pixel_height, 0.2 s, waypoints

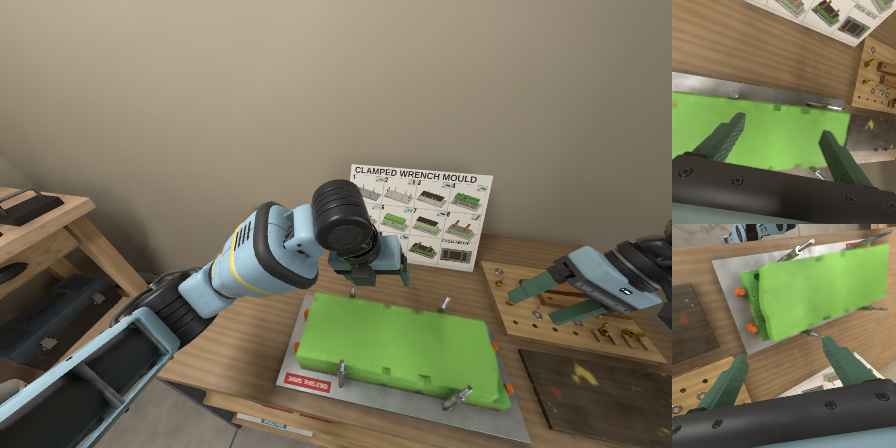R 357 365 208, -44 89 8, -88 -45 17, 90. L 85 364 267, 38 90 20, 91 -33 -25, 90. Base. Head 0 40. Camera 581, 0 64 77, 100 0 0

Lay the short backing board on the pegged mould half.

R538306216 L385277224489464493500 B500500500
